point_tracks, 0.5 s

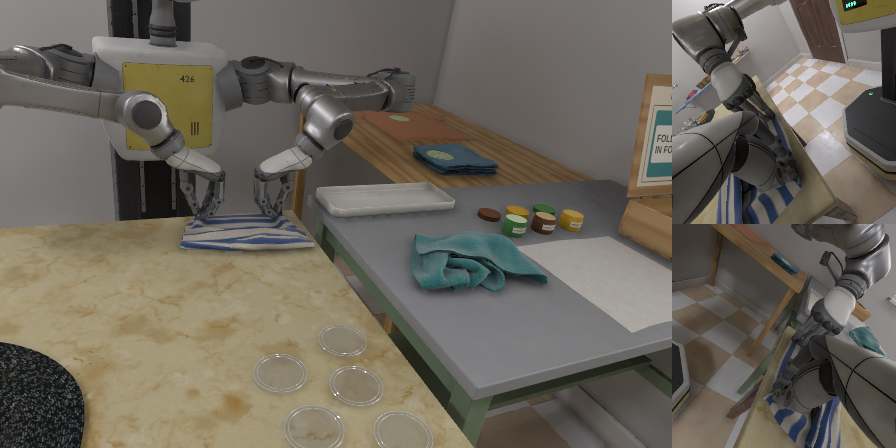R -277 -28 1038, -13 89 44, 93 -5 36, 0, tips 17 42 135, 24 55 136, 6 53 136, -11 51 132. L -140 -34 1092, -13 89 44, 93 -4 35, 0, tips 17 -40 135, 26 -53 135, 6 -53 136, -11 -51 132. Base. Camera 1245, 13 -89 -44
0: (201.5, 154.0, 0.986)
1: (196.0, 209.4, 1.035)
2: (205.9, 209.0, 1.042)
3: (0.017, 0.042, 0.135)
4: (0.024, 0.055, 0.136)
5: (0.006, 0.053, 0.136)
6: (-0.011, 0.051, 0.132)
10: (274.5, 155.0, 1.040)
11: (275.0, 207.3, 1.096)
12: (266.0, 207.6, 1.089)
13: (0.017, -0.040, 0.135)
14: (0.026, -0.053, 0.135)
15: (0.006, -0.053, 0.136)
16: (-0.011, -0.051, 0.132)
base: (0.000, 0.000, 0.000)

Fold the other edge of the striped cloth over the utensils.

0: (201.9, 146.3, 0.975)
1: (196.2, 202.7, 1.024)
2: (206.4, 202.4, 1.031)
3: (0.020, 0.063, 0.126)
4: (0.022, 0.043, 0.131)
5: (0.006, 0.046, 0.132)
6: (-0.011, 0.052, 0.132)
10: (275.7, 147.6, 1.028)
11: (276.1, 200.8, 1.084)
12: (267.0, 201.0, 1.077)
13: (0.019, -0.062, 0.127)
14: (0.022, -0.041, 0.130)
15: (0.006, -0.046, 0.132)
16: (-0.011, -0.052, 0.132)
